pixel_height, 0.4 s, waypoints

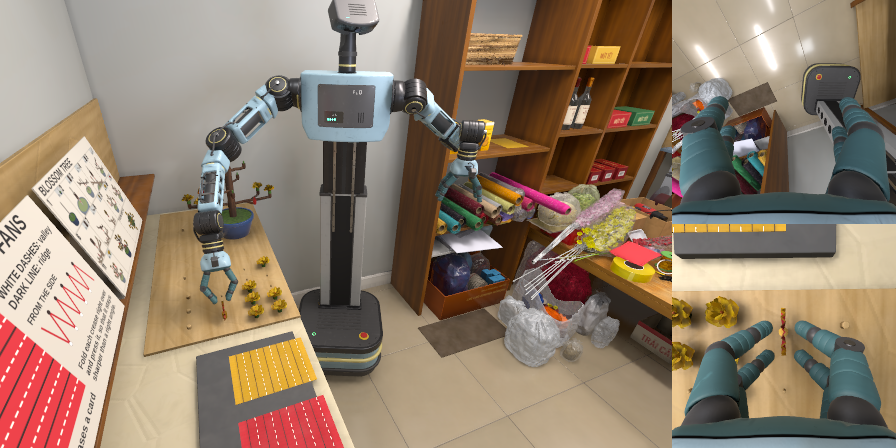R -325 672 802, 16 89 -42, -93 0 -36, 22, tips 19 -19 131, 19 19 131, -19 20 131, -19 -19 131. L 430 465 1099, 0 100 0, -100 0 4, 112, tips 19 66 131, 19 -66 131, -19 -66 131, -19 66 131. Base. Camera 751, 1 47 88, 100 -2 0

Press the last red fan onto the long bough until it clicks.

R222305052500500500484t500508500i500491500m500494500r500508500 L458195286 B500500500
